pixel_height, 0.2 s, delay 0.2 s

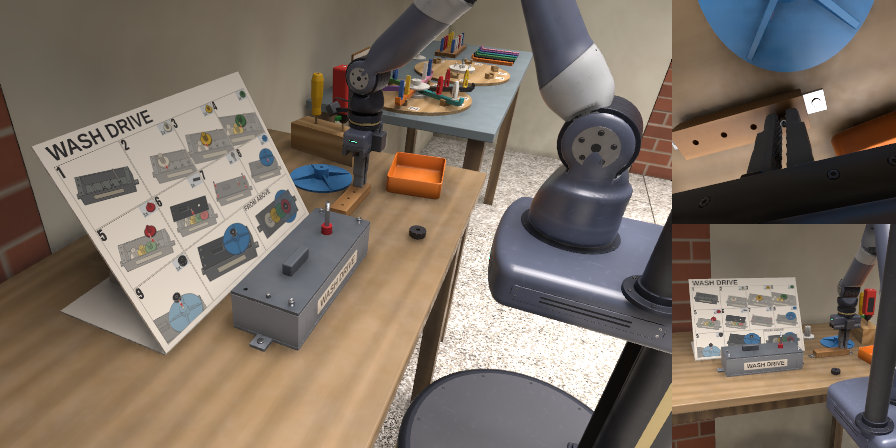R 72 456 955, 0 100 0, 40 0 91, 8. Base. Camera 493, 2 51 86, 100 -4 0

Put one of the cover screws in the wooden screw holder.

R359180035500500500514
